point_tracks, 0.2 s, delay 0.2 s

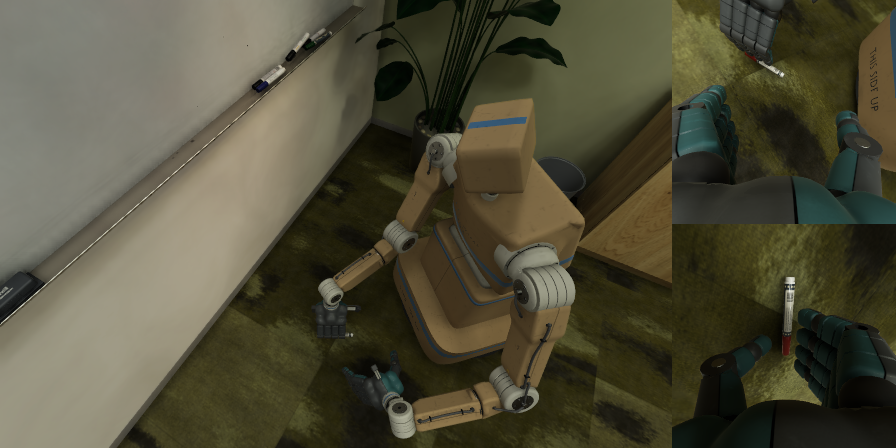R -17 430 1425, 1 70 72, -3 72 -70, 36, tips 0 -33 181, 43 29 183, 14 29 183, -14 29 183, -43 29 183. L 134 528 1231, -21 -13 97, 88 -46 13, 156, tips 0 93 180, 43 -90 184, 14 -90 184, -14 -90 184, -43 -90 184. Camera 1478, 1 -57 -82
0: (330.5, 310.7, 1.339)
1: (331.3, 319.1, 1.445)
2: (330.8, 331.5, 1.406)
3: (0.000, -0.033, 0.181)
4: (0.043, 0.029, 0.183)
5: (0.014, 0.029, 0.183)
6: (-0.014, 0.029, 0.183)
7: (-0.043, 0.029, 0.183)
10: (383.3, 387.8, 1.115)
11: (392.6, 355.6, 1.243)
12: (350.7, 380.7, 1.220)
13: (0.000, 0.093, 0.180)
14: (0.043, -0.090, 0.184)
15: (0.014, -0.090, 0.184)
16: (-0.014, -0.090, 0.184)
17: (-0.043, -0.090, 0.184)

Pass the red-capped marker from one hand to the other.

0: (327.0, 284.1, 1.343)
1: (329.0, 300.8, 1.431)
2: (329.8, 310.8, 1.383)
10: (369.4, 374.1, 1.157)
11: (382.5, 350.1, 1.288)
12: (340.1, 370.4, 1.263)
13: (0.000, 0.093, 0.181)
14: (0.043, -0.091, 0.184)
15: (0.014, -0.091, 0.184)
16: (-0.014, -0.091, 0.184)
17: (-0.043, -0.091, 0.184)
